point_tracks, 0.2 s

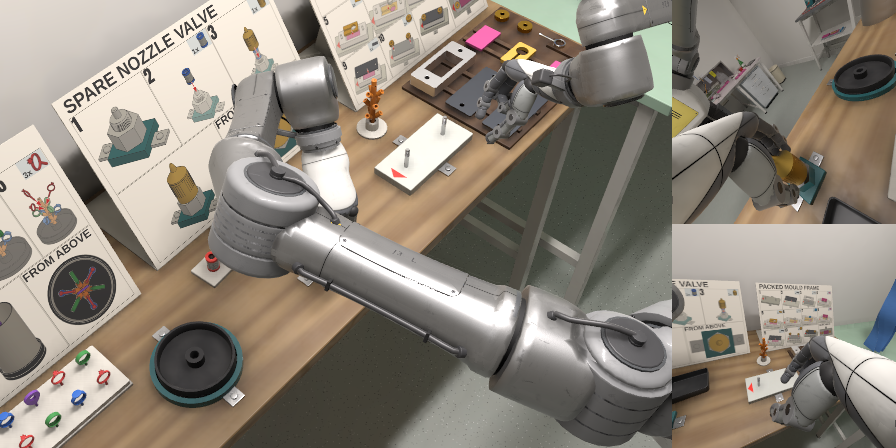R 225 -150 1207, -46 61 64, -17 -77 62, 19, tips 15 26 134, 17 76 135, 7 47 81, -10 44 71. L -16 19 1228, 2 62 79, -32 -74 59, 45, tips 14 -20 134, 26 -81 135, 7 -81 135, -10 -43 71. Camera 1887, 0 -63 -78
0: (536.7, 62.1, 1.129)
1: (490.5, 131.3, 1.195)
2: (483.1, 113.1, 1.219)
3: (0.015, 0.026, 0.134)
4: (0.017, 0.076, 0.135)
5: (0.007, 0.047, 0.081)
6: (-0.010, 0.044, 0.071)
10: (321.9, 183.7, 1.134)
11: (318.1, 220.0, 1.247)
12: (331.5, 252.2, 1.209)
13: (0.014, -0.020, 0.134)
14: (0.026, -0.081, 0.135)
15: (0.007, -0.081, 0.135)
16: (-0.010, -0.043, 0.071)

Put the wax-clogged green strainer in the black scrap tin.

0: (536.7, 62.2, 1.129)
1: (490.5, 131.3, 1.194)
2: (483.1, 113.1, 1.219)
3: (0.014, 0.026, 0.134)
5: (0.007, 0.047, 0.080)
6: (-0.010, 0.044, 0.072)
10: (322.8, 182.6, 1.134)
11: (327.7, 219.1, 1.247)
12: (319.5, 252.4, 1.208)
13: (0.013, -0.020, 0.134)
